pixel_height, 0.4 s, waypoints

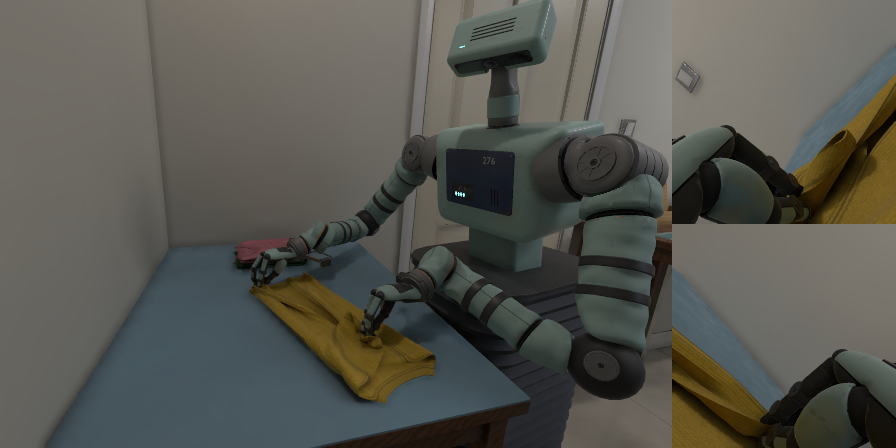R -173 345 742, -46 82 -34, -67 -58 -47, 0, tips 11 31 105, 18 39 105, 3 41 105. L 72 338 544, -47 82 -34, 66 57 48, 0, tips 13 -32 105, 19 -43 106, 4 -39 104. Base. Camera 371, 1 25 97, 100 -4 0

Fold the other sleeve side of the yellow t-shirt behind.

R258282026500500500512t502488500i500520501m500517501 L367329033500500500512t499513499i499485500m499478501 B500500500
